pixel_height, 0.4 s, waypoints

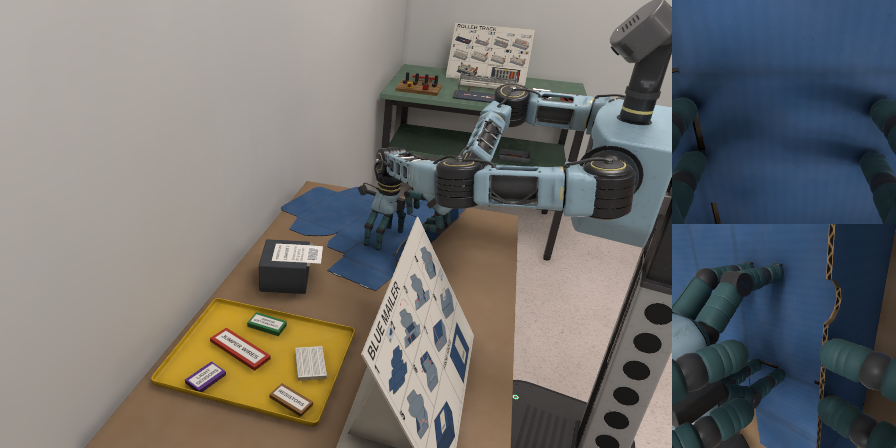R 239 709 1304, -47 82 34, 66 58 -48, 34, tips 19 -25 109, 19 25 109, -19 27 111, -19 -25 110. L 163 780 1337, -1 100 0, 58 0 81, 100, tips 19 58 131, 19 -58 131, -19 -59 131, -19 58 131. Base. Camera 795, 2 49 87, 100 -4 0

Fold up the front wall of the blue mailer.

R419216095488500484499t500500500i500500501m500500499r500500500 L383237005500500499485t500498501i500503501m500509502r500494501 B500500500
